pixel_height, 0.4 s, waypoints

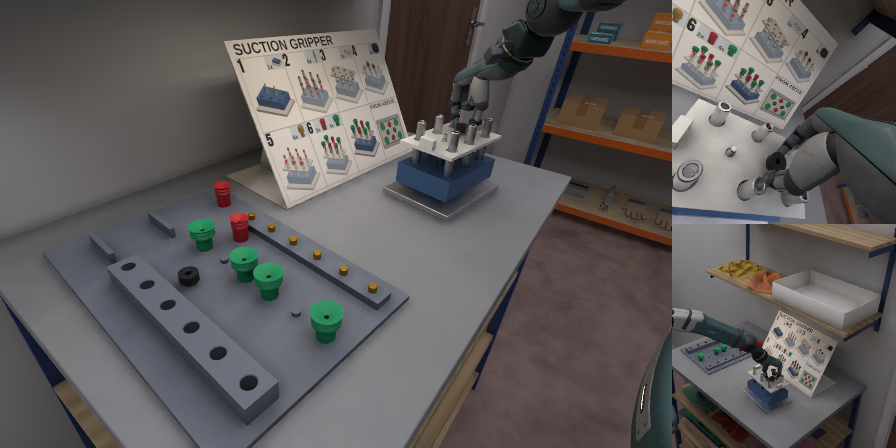R 257 229 733, 0 100 0, -38 0 92, 16, tips 17 25 125, 16 67 125, 7 45 69. Base. Camera 365, 3 54 84, 100 -5 0

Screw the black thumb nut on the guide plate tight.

R463123136500500500486t487512500i513489499m500500500
